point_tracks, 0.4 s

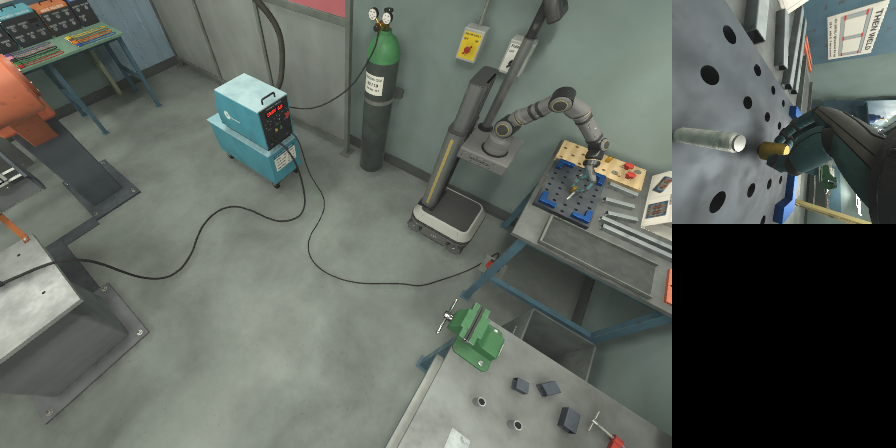R 1213 -181 1416, -51 61 60, 27 78 -56, 17, tips 12 24 105, 17 53 105, 3 55 105. Base. Camera 1325, -2 -56 -83
0: (600.5, 169.9, 1.344)
1: (572.1, 184.6, 1.427)
2: (577.6, 189.8, 1.406)
3: (0.012, 0.024, 0.105)
4: (0.017, 0.053, 0.105)
5: (0.003, 0.055, 0.105)
base: (0.000, 0.000, 0.000)

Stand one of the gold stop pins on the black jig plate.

0: (599.1, 171.1, 1.350)
1: (572.0, 186.7, 1.429)
2: (575.3, 189.8, 1.417)
3: (0.014, 0.040, 0.099)
4: (0.017, 0.041, 0.102)
5: (0.003, 0.049, 0.103)
